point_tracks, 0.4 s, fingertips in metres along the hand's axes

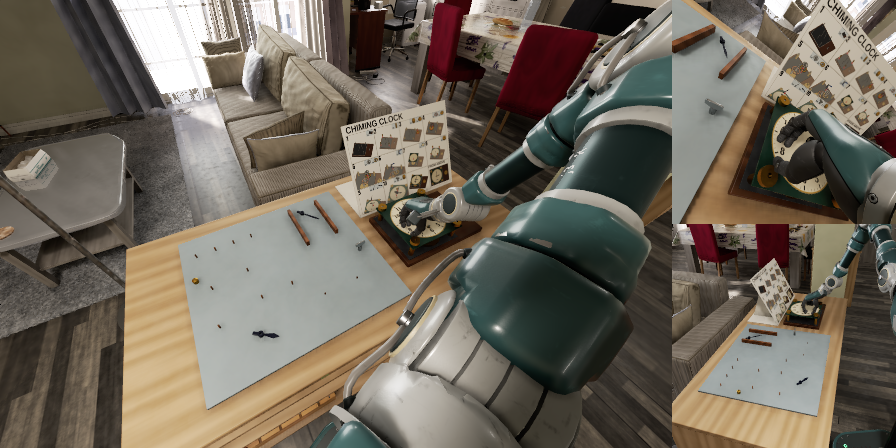R 213 15 742, -1 65 76, -33 -72 61, 22, tips 15 32 123, 24 69 125, 6 69 125, -10 41 66, -21 40 59. Base. Head -49 47. Camera 643, 0 -68 -73
0: (420.6, 197.7, 0.651)
1: (413.3, 233.6, 0.729)
2: (405.9, 222.8, 0.755)
3 thumb: (0.015, 0.032, 0.123)
4 index: (0.024, 0.069, 0.125)
5 middle: (0.006, 0.069, 0.125)
6 ring: (-0.010, 0.041, 0.066)
7 little: (-0.021, 0.040, 0.059)
base: (0.000, 0.000, 0.000)
head: (-0.849, 0.822)

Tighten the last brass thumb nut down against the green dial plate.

0: (427.6, 203.5, 0.636)
1: (420.2, 240.5, 0.712)
2: (410.9, 227.3, 0.743)
3 thumb: (0.012, 0.024, 0.124)
7 little: (-0.021, 0.040, 0.060)
base: (0.000, 0.000, -0.001)
head: (-0.847, 0.822)
